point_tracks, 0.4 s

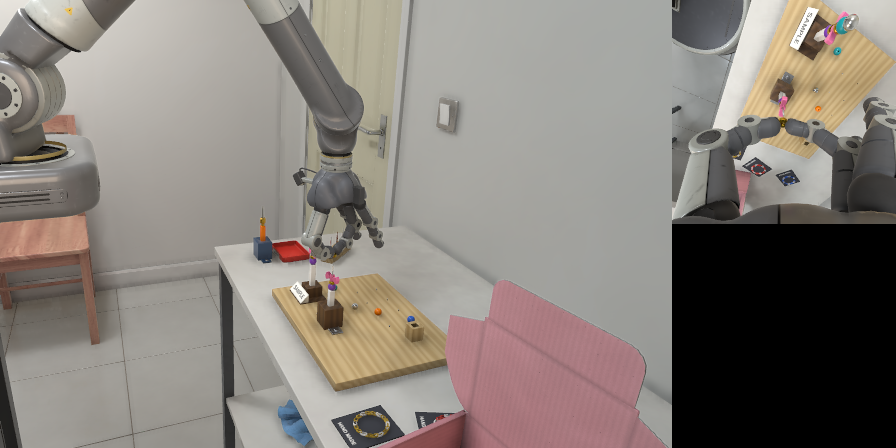R -4 59 1057, -3 93 37, 66 -26 71, 5, tips 0 -17 158, 30 108 169, 0 12 160, -30 108 170. Base. Camera 602, 5 -94 -35
0: (334.4, 195.2, 1.012)
1: (328.6, 254.5, 1.048)
2: (336.9, 250.7, 1.065)
3: (0.000, -0.017, 0.158)
4: (0.030, 0.108, 0.169)
5: (0.000, 0.012, 0.160)
6: (-0.030, 0.108, 0.170)
base: (0.000, 0.000, 0.000)

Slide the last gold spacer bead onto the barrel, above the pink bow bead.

0: (334.4, 197.4, 1.013)
1: (329.3, 256.2, 1.051)
2: (336.0, 253.2, 1.065)
3: (0.000, -0.014, 0.156)
4: (0.030, 0.109, 0.169)
5: (0.000, 0.008, 0.158)
6: (-0.030, 0.108, 0.169)
